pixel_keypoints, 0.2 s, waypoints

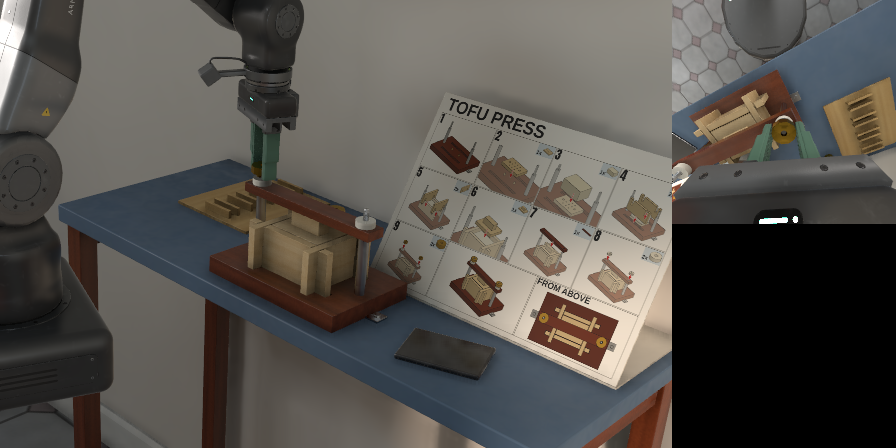R -107 -84 1583, -7 92 39, -44 -38 82, 32. Camera 698, 7 -92 -39

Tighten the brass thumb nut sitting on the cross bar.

R430297500425417508429410493
